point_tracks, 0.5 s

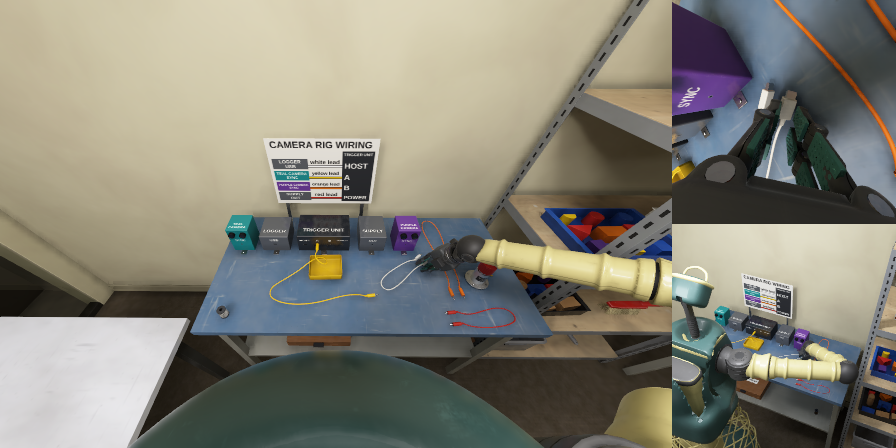R 356 160 897, -28 36 89, 53 83 -17, 19. Base. Camera 781, 0 -70 -72
0: (445.4, 256.1, 0.790)
1: (420.9, 258.7, 0.901)
2: (426.8, 267.1, 0.894)
base: (0.000, 0.000, 0.000)

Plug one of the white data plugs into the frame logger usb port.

0: (436.2, 247.7, 0.808)
1: (418.2, 258.4, 0.913)
2: (425.4, 265.8, 0.897)
base: (0.000, 0.000, -0.001)
